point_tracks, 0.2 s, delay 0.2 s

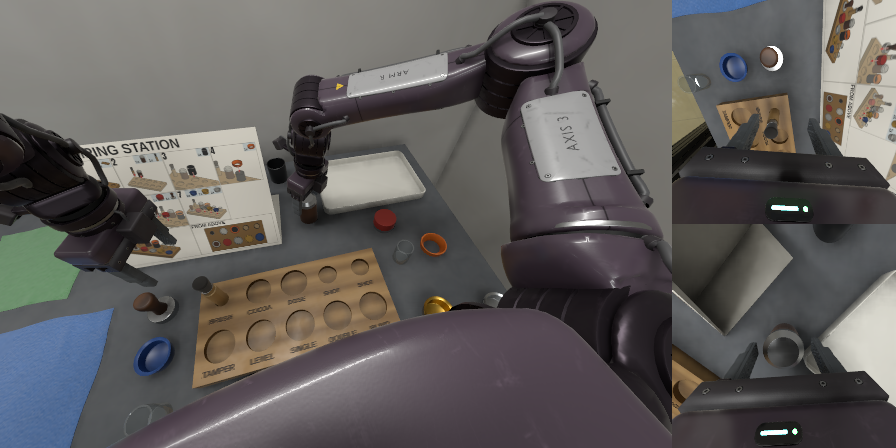R -81 -66 622, -15 51 85, 49 -71 51, 76. L -310 61 390, 0 58 82, -1 -82 58, 70. Base. Camera 544, 0 -58 -81
0: (308.0, 168.6, 0.520)
1: (295.8, 211.1, 0.598)
2: (315.2, 188.5, 0.647)
10: (97.2, 216.5, 0.292)
11: (167.6, 236.1, 0.416)
12: (144.2, 283.0, 0.364)
base: (0.000, 0.000, 0.000)

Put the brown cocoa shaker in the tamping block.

0: (307.3, 177.3, 0.545)
1: (295.6, 216.9, 0.623)
2: (314.3, 194.7, 0.672)
10: (97.1, 216.6, 0.292)
11: (167.5, 236.2, 0.416)
12: (144.2, 283.1, 0.364)
